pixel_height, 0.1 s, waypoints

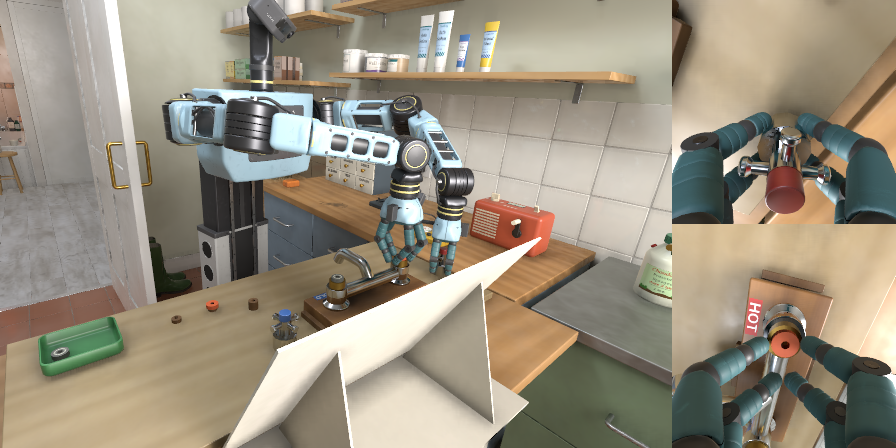R 149 332 739, 0 100 0, 79 0 -62, 26, tips 18 -20 131, 19 22 131, -19 8 132, -19 -10 132. L 286 410 853, 0 100 0, 34 0 94, 21, tips 18 19 130, 19 -18 130, -19 -17 130, -19 18 130. Base. Camera 446, 2 34 94, 100 -5 0

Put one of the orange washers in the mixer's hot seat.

R396254113500501500514t500494500i500506500m500518500r500485500 L440266036500500500485t499485495i503526487m503526487r503474487 B500500500
